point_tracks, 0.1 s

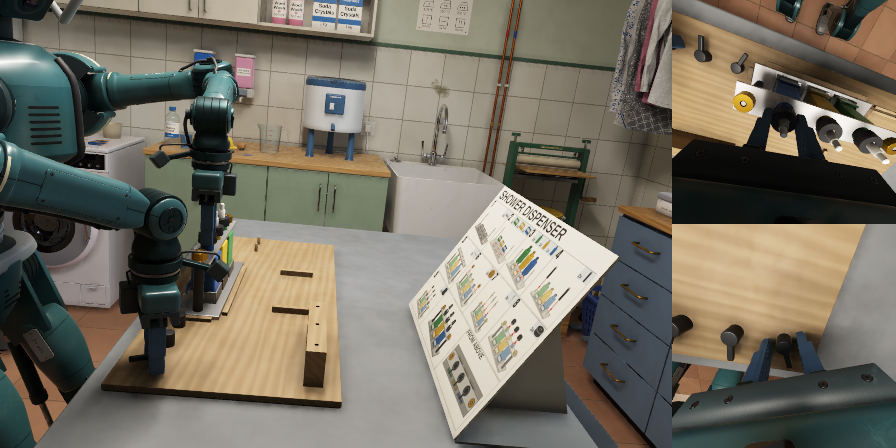R -255 188 746, -10 96 26, 43 28 -86, 35. L -227 19 943, -10 96 26, -11 -27 96, 32. Base. Camera 426, 10 -96 -26
0: (154.6, 276.6, 0.715)
1: (150.8, 347.1, 0.769)
2: (156.1, 366.3, 0.722)
10: (209.5, 167.2, 0.911)
11: (208.9, 229.7, 0.968)
12: (205.5, 238.3, 0.918)
base: (0.000, 0.000, 0.000)

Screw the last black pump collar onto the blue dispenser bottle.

0: (154.6, 276.7, 0.715)
1: (150.7, 347.2, 0.769)
2: (156.1, 366.4, 0.722)
10: (209.5, 167.0, 0.912)
11: (210.6, 232.5, 0.952)
12: (203.8, 235.1, 0.934)
